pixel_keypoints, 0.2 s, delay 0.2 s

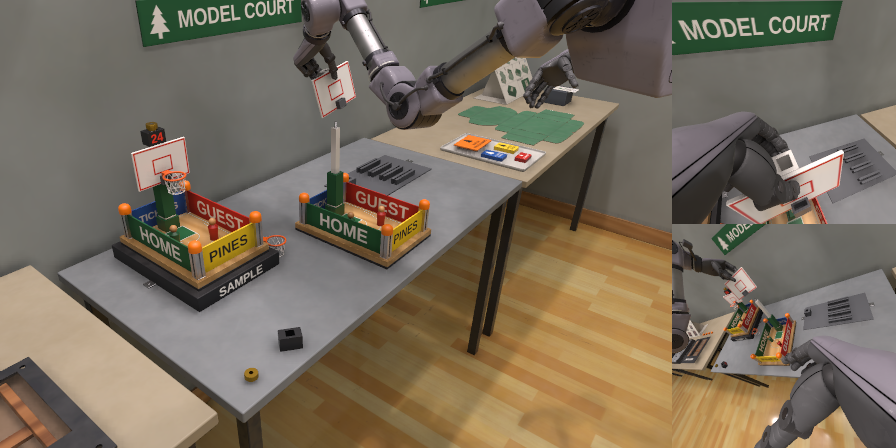R 554 -345 1328, -29 82 -49, -75 12 65, 96, tips 15 -12 123, 26 105 124, 5 106 125, -16 106 122, -40 102 103. L -24 -387 1334, 43 60 67, 76 15 -63, 30, tips 15 -24 124, 22 -69 126, 5 -69 125, -12 -43 56, -28 -40 51. Base. Camera 753, 1 -87 -49

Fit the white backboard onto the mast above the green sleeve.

R716254500t500500500i500500500r500500500 L468229505495286510485286502t503482496i499510498m500509498r500501500l500501500 B500500500
